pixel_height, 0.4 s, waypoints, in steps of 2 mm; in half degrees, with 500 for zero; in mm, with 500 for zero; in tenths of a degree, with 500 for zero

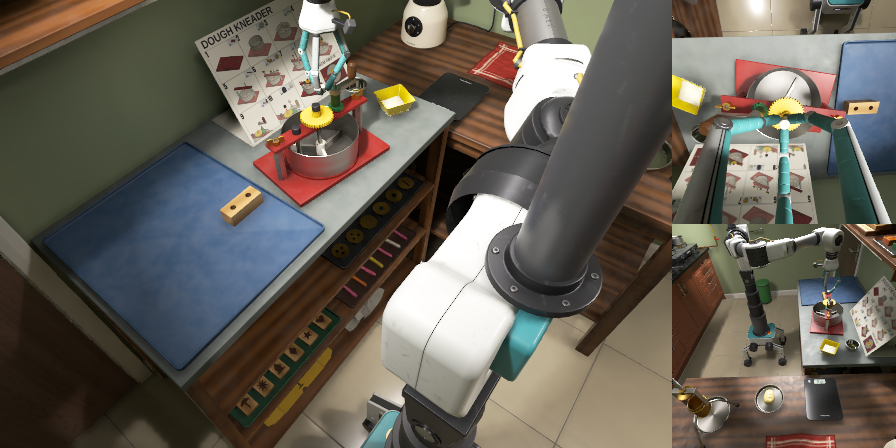R -62 613 906, -4 100 -2, -94 -5 -33, 11, tips 0 -12 198, 11 6 198, -10 6 198. Base. Camera 1677, -4 78 63, 100 5 0

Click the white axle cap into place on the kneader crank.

R328069539500500501489t500508497i488493495m511494496 B500500500
